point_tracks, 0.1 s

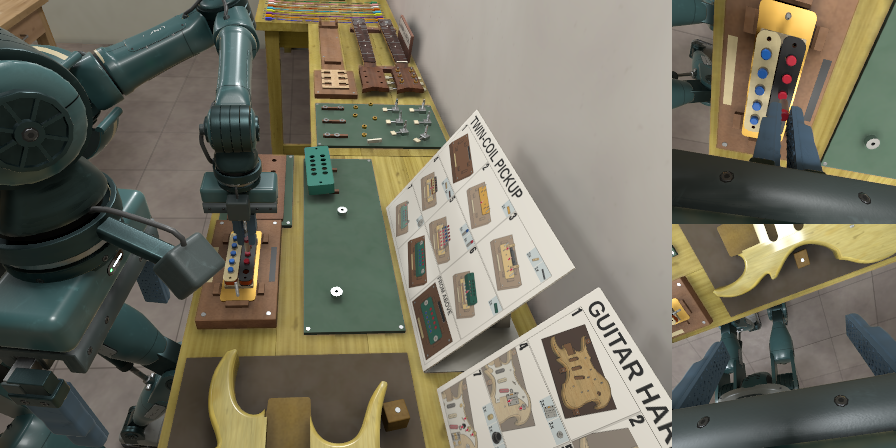R -163 99 334, -5 73 68, -7 68 -73, 110. L -152 21 730, -5 72 69, 100 0 8, 7. Base. Camera 1471, 5 -73 -68
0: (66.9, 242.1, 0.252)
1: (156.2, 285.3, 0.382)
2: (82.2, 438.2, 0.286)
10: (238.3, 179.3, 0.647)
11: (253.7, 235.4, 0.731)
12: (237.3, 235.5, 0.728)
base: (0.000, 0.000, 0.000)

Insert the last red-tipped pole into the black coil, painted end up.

0: (67.1, 242.2, 0.252)
1: (156.4, 285.2, 0.381)
2: (82.5, 438.3, 0.286)
10: (235.3, 196.2, 0.631)
11: (249.2, 251.9, 0.714)
12: (236.9, 252.0, 0.713)
